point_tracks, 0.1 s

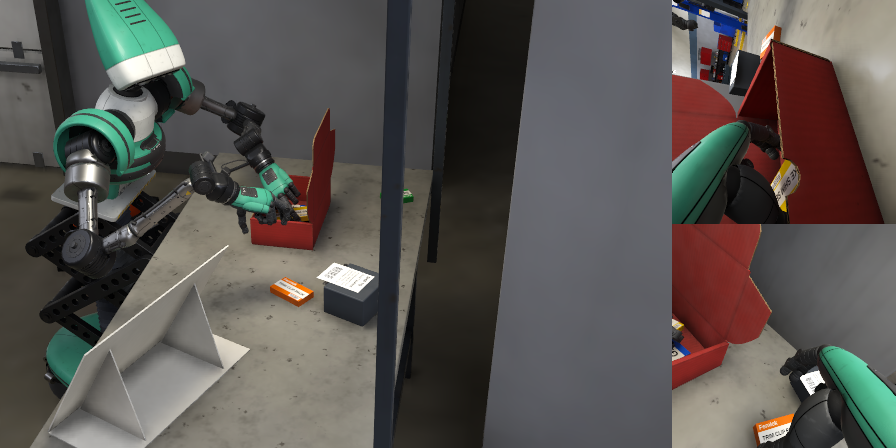R -172 -1 2156, 15 71 69, 96 -26 7, 78, tips 14 0 124, 23 94 126, 7 93 125, -10 40 66, -21 39 60. L -123 -34 2468, 52 67 53, -24 -48 84, 74, tips 15 -2 125, 24 -91 126, 6 -91 125, -10 -40 66, -22 -39 59. Base. Camera 2071, 0 -85 -52
0: (252.4, 185.2, 2.074)
1: (243.1, 227.9, 2.153)
2: (282.9, 217.0, 2.160)
3: (0.014, 0.000, 0.124)
4: (0.023, 0.094, 0.126)
5: (0.007, 0.093, 0.125)
6: (-0.010, 0.040, 0.066)
7: (-0.021, 0.039, 0.060)
10: (265.3, 180.3, 2.404)
11: (286.7, 202.8, 2.508)
12: (293.6, 218.9, 2.428)
13: (0.015, -0.002, 0.125)
14: (0.024, -0.091, 0.126)
15: (0.006, -0.091, 0.125)
16: (-0.010, -0.040, 0.066)
17: (-0.022, -0.039, 0.059)
base: (0.000, 0.000, 0.000)

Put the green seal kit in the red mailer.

0: (252.4, 185.1, 2.074)
1: (243.0, 227.8, 2.153)
2: (282.9, 216.9, 2.160)
4: (0.023, 0.094, 0.125)
6: (-0.010, 0.040, 0.065)
10: (264.2, 169.9, 2.389)
11: (285.4, 193.1, 2.491)
12: (292.2, 208.4, 2.417)
13: (0.015, -0.008, 0.125)
14: (0.024, -0.089, 0.126)
15: (0.006, -0.087, 0.125)
